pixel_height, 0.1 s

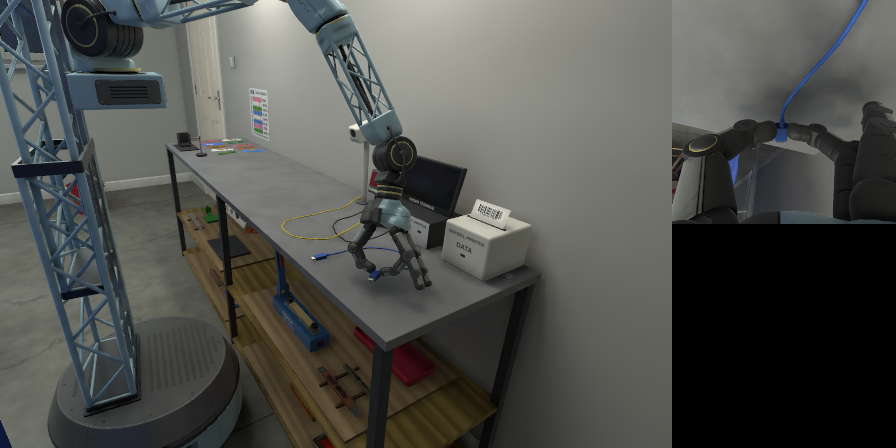R 110 446 777, -11 93 -35, 88 -8 -47, 11, tips 0 -21 157, 30 108 170, 0 13 160, -30 107 170. Camera 480, 1 38 92, 100 -2 0

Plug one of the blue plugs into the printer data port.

R384263057500470500489t500512493i500498501m500481489r500492505
